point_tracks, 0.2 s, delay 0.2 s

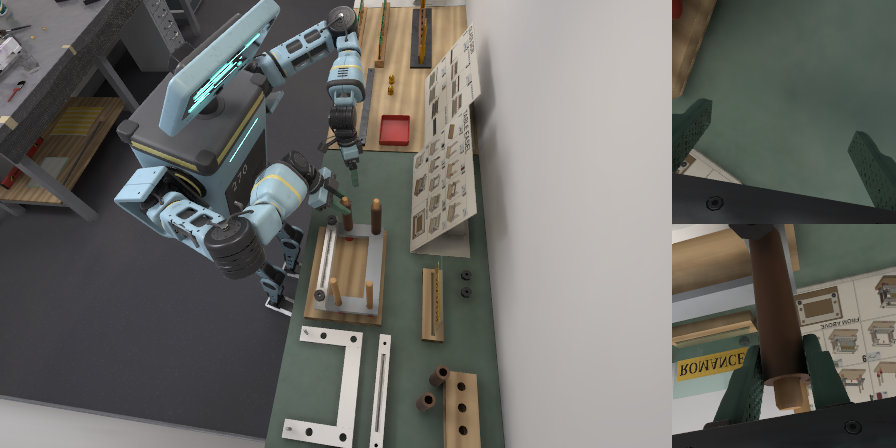R 31 -55 1044, 70 44 56, 13 -85 50, 31. L 55 -175 1220, 15 71 68, -16 -66 73, 110. Base. Camera 1084, -9 -52 -85
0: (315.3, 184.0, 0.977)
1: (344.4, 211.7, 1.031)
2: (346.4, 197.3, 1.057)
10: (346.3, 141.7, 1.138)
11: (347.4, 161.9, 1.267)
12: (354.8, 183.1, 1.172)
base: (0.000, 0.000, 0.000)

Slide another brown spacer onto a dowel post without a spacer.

0: (315.8, 187.2, 0.990)
1: (344.8, 213.0, 1.045)
2: (346.5, 201.3, 1.066)
10: (346.4, 141.6, 1.137)
11: (347.4, 161.8, 1.267)
12: (354.8, 183.0, 1.172)
